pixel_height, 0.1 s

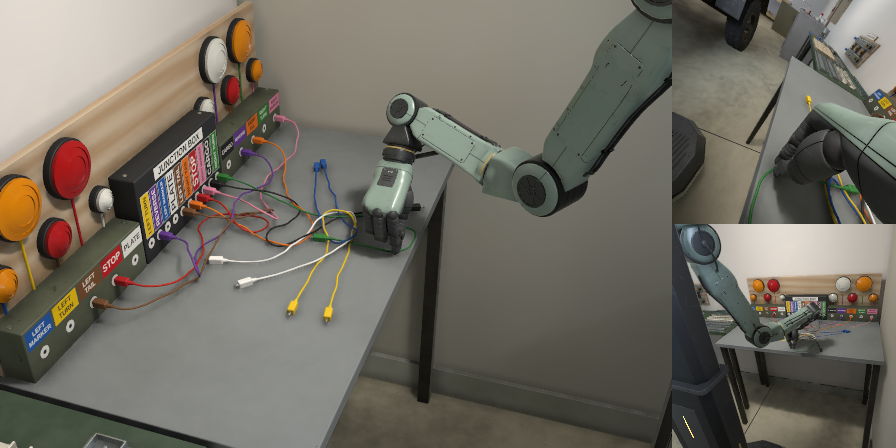R 109 860 1277, 7 100 -4, -49 0 -87, 0, tips 18 48 150, 23 62 150, 8 53 79, -13 51 71. Base. Camera 880, -1 54 84, 100 1 0

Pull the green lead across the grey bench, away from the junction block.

R400244019500503500500t501513496i501491497m500500499r500501499 B500500500
